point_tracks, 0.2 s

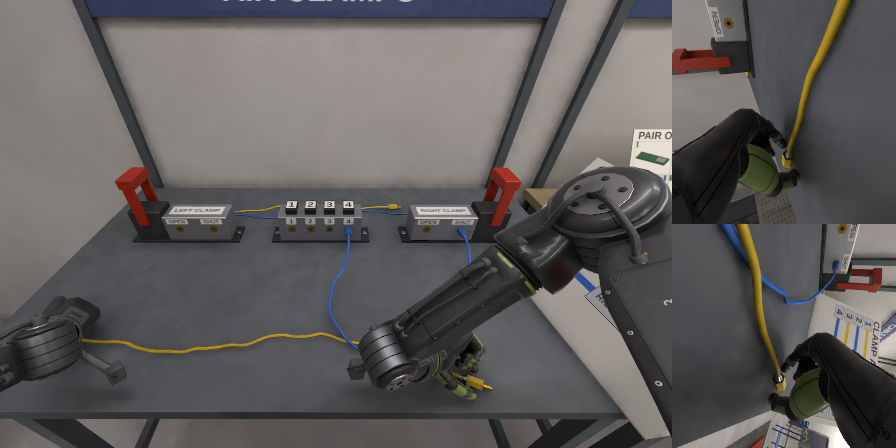R 234 269 506, 69 71 13, 38 -52 77, 20, tips 15 22 124, 14 71 125, 6 44 74, -10 40 66, -22 39 59. L -534 221 567, -77 51 38, -3 56 -83, 20, tips 15 -22 124, 14 -71 125, 7 -43 74, -10 -40 66, -22 -39 59. Base. Head 0 37. Camera 533, 0 -80 -61
0: (425.2, 332.5, 0.490)
1: (469.8, 389.1, 0.491)
2: (470.5, 367.8, 0.522)
3: (0.015, 0.022, 0.124)
4: (0.014, 0.071, 0.125)
5: (0.006, 0.044, 0.074)
6: (-0.010, 0.040, 0.066)
7: (-0.022, 0.039, 0.059)
10: (88.1, 312.5, 0.522)
11: (51.8, 346.2, 0.551)
12: (68.4, 328.2, 0.584)
13: (0.015, -0.022, 0.124)
14: (0.014, -0.071, 0.125)
15: (0.007, -0.043, 0.074)
16: (-0.010, -0.040, 0.066)
17: (-0.022, -0.039, 0.059)
base: (0.000, 0.000, 0.000)
head: (-0.001, 0.651)

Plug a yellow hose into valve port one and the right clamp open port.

0: (425.0, 333.1, 0.491)
1: (469.5, 388.6, 0.493)
2: (470.1, 369.6, 0.521)
3: (0.015, 0.026, 0.124)
4: (0.015, 0.067, 0.125)
5: (0.006, 0.043, 0.074)
7: (-0.021, 0.039, 0.059)
10: (88.6, 313.1, 0.523)
11: (53.2, 345.9, 0.554)
12: (67.9, 330.1, 0.583)
13: (0.015, -0.027, 0.124)
14: (0.015, -0.067, 0.126)
17: (-0.021, -0.039, 0.059)
